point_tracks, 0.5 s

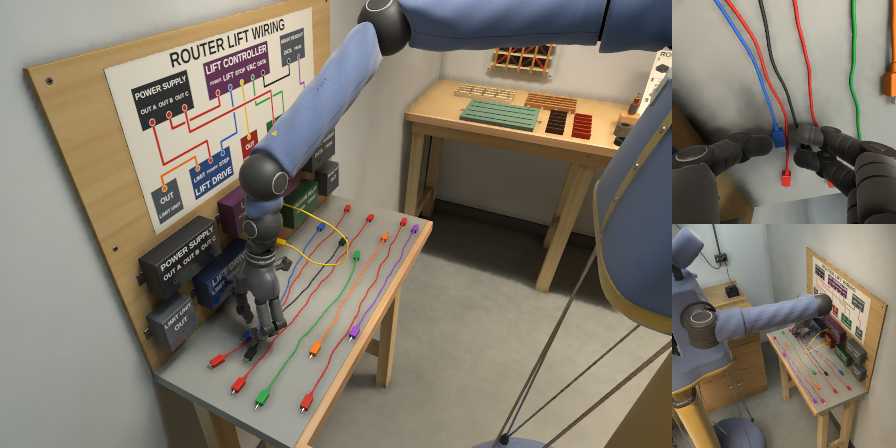R -183 229 949, -16 87 46, 66 44 -61, 24, tips 0 -24 159, 15 22 160, -15 23 160. Base. Camera 768, 0 -81 -58
0: (256.9, 282.0, 0.893)
1: (247.9, 319.6, 0.963)
2: (258.5, 331.3, 0.936)
3: (0.000, -0.024, 0.159)
4: (0.015, 0.022, 0.160)
5: (-0.015, 0.023, 0.160)
base: (0.000, 0.000, 0.000)

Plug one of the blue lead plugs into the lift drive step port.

0: (255.3, 289.1, 0.911)
1: (246.6, 325.4, 0.980)
2: (256.9, 337.2, 0.953)
